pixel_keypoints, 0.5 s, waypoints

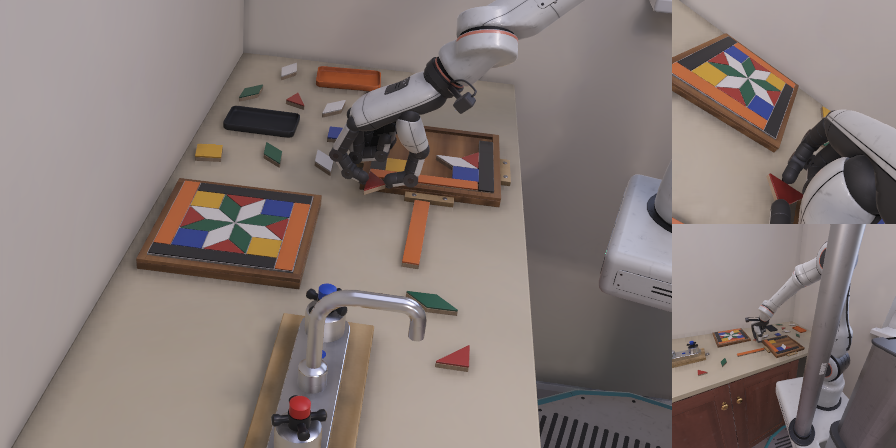R 63 -62 1458, -7 84 54, -98 -17 13, 10, tips 24 44 154, 25 89 156, 9 61 94, -14 58 84, -30 58 76. Base. Camera 768, 7 -84 -54

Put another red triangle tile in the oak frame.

R563281554562382552550379551t500506498i500494498m500502496r499502496l500501497 B500500500
